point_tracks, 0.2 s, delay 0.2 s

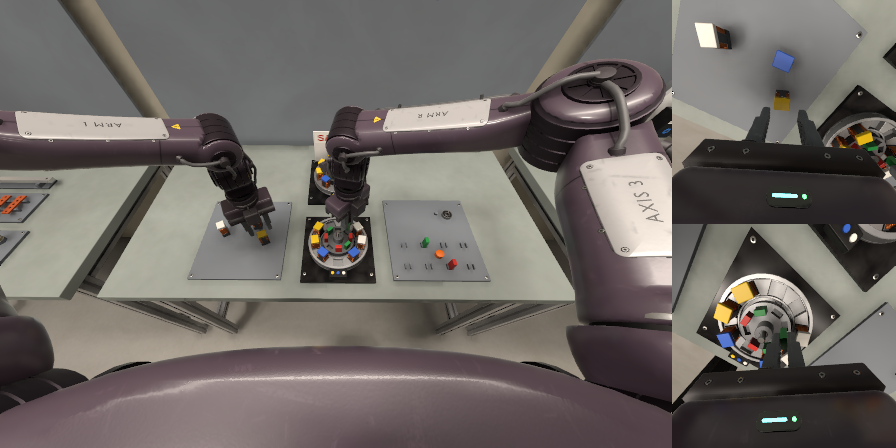R 30 -5 636, 1 57 82, 71 -58 39, 9. L -210 11 630, 0 56 83, 90 -37 25, 39. Base. Head 0 55. Camera 610, 0 -56 -83
0: (347.5, 191.7, 0.537)
1: (342.3, 224.1, 0.630)
2: (349.5, 218.2, 0.641)
10: (244.5, 198.7, 0.531)
11: (269.2, 222.9, 0.637)
12: (248.2, 230.9, 0.623)
base: (0.000, 0.000, 0.000)
head: (0.000, 0.967)

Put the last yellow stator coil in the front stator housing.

0: (347.4, 196.2, 0.551)
1: (343.1, 226.3, 0.646)
2: (348.0, 222.2, 0.653)
10: (243.6, 200.6, 0.542)
11: (267.9, 224.3, 0.648)
12: (247.0, 231.9, 0.634)
head: (0.001, 0.967)
